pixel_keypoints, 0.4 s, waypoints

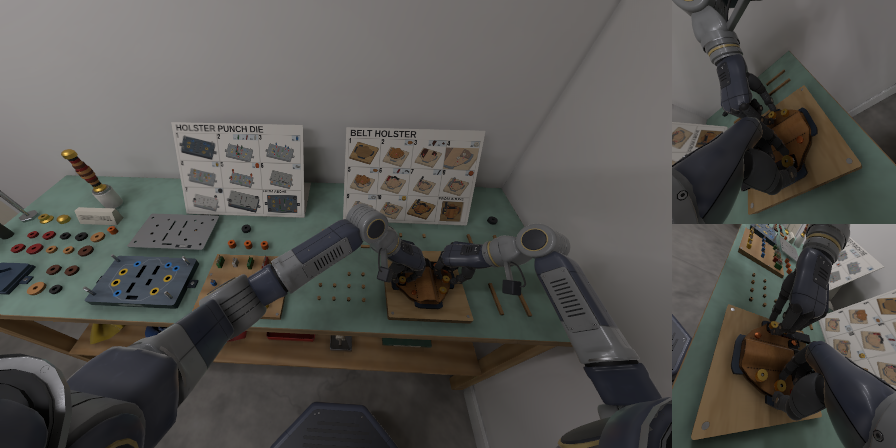R 295 145 668, 1 67 74, -87 -36 33, 8, tips 14 30 124, 16 63 125, 6 44 71, -10 40 63, -21 39 57. L 176 145 662, 0 67 74, -100 2 -2, 8, tips 16 -30 124, 16 -63 125, 6 -44 71, -10 -40 63, -21 -40 57. Base. Head 3 48. Camera 640, 0 -67 -74

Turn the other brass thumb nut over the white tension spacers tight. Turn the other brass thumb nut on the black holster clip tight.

R625539500612578509605580490t502503500i499498501m500500502r500500502l501500502 L576540498563584492567577505t499497500i499501499m500500502r500500502l500500503 B500500500 E501500
